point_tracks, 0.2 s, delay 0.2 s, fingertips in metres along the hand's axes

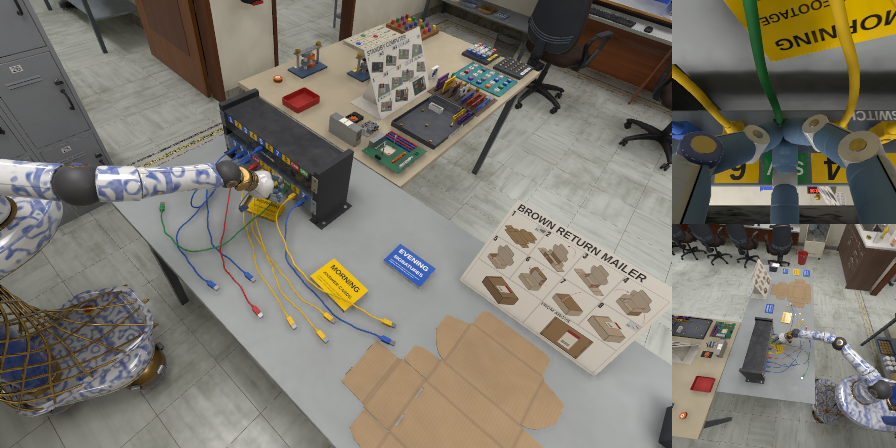R -189 -111 1189, 41 9 91, -35 -90 25, 0, tips 0 -10 146, 10 2 146, -3 3 145. Base. Camera 944, 8 -64 -77
0: (256.2, 182.6, 1.080)
1: (279.2, 192.3, 1.186)
2: (277.4, 187.0, 1.191)
3 thumb: (0.000, -0.010, 0.146)
4 index: (0.010, 0.002, 0.146)
5 middle: (-0.003, 0.003, 0.145)
base: (0.000, 0.000, 0.000)

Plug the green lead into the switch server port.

0: (258.9, 180.6, 1.099)
1: (281.6, 188.9, 1.205)
2: (279.5, 183.8, 1.210)
3 thumb: (0.000, -0.005, 0.143)
4 index: (0.000, 0.000, 0.142)
5 middle: (0.001, 0.000, 0.142)
base: (-0.001, 0.000, -0.002)
